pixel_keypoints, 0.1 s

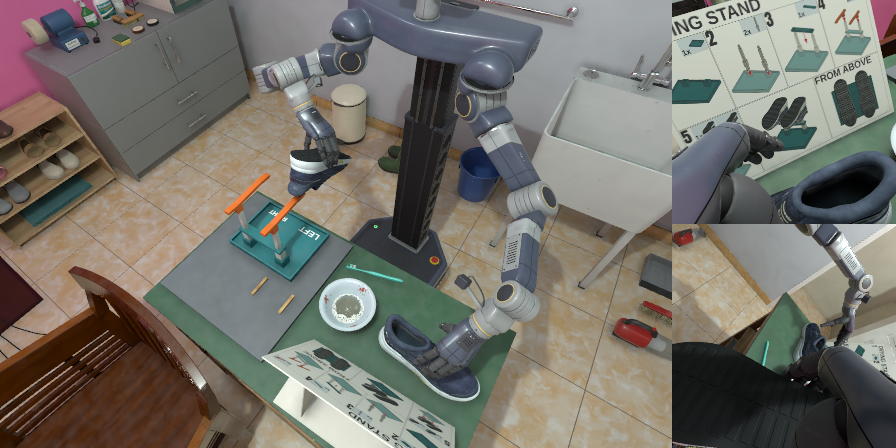R -47 -205 1083, -9 74 66, 81 44 -38, 85, tips 14 -3 124, 21 98 126, 4 96 125, -12 96 122, -28 98 105. L 232 294 894, -29 34 89, 62 -65 45, 96, tips 15 12 123, 21 -105 124, 4 -106 125, -13 -106 121, -28 -104 102. Base. Camera 1039, -5 -60 -80

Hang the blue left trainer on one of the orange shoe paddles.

R486338500472387497496403502t499540498i500484502m500487499r500494501l500499500 L623674500605651500582707500t500500500i500500500r500500501l499500500 B500500500
